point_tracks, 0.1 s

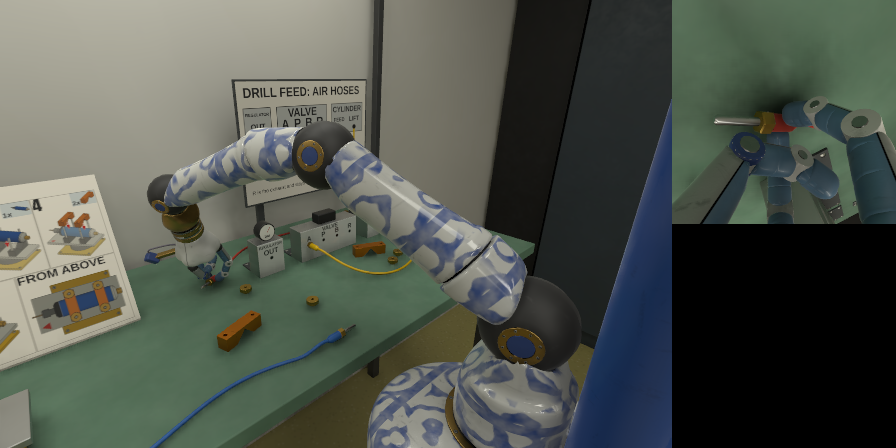R -284 124 833, 8 71 70, 16 -70 69, 18, tips 0 29 101, 12 1 142, -11 1 142. Base. Camera 1277, -1 -93 -36
0: (194.1, 241.8, 0.749)
1: (209.1, 283.4, 0.820)
2: (215.7, 270.1, 0.846)
3: (0.000, 0.029, 0.101)
4: (0.012, 0.001, 0.142)
5: (-0.011, 0.001, 0.142)
base: (0.000, 0.000, 0.000)

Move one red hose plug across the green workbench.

0: (196.3, 236.4, 0.737)
1: (210.8, 279.1, 0.808)
2: (216.7, 266.4, 0.834)
3: (0.000, 0.029, 0.102)
4: (-0.010, -0.001, 0.129)
5: (0.011, 0.000, 0.129)
